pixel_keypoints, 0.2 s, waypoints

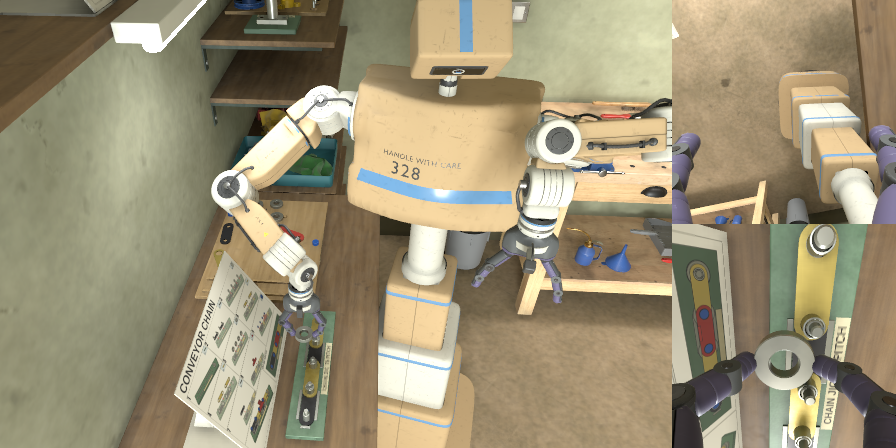R -84 283 1370, 1 78 63, 100 4 -7, 41, tips 0 -29 146, 0 29 146. L 342 122 990, 1 78 63, -96 -17 23, 126, tips 0 75 146, 0 -74 147. Base. Camera 1160, 0 -78 -63

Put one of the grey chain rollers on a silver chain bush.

R468637467461682469479684469t500518494i500473491 L693523500639582500719606500 B500500500
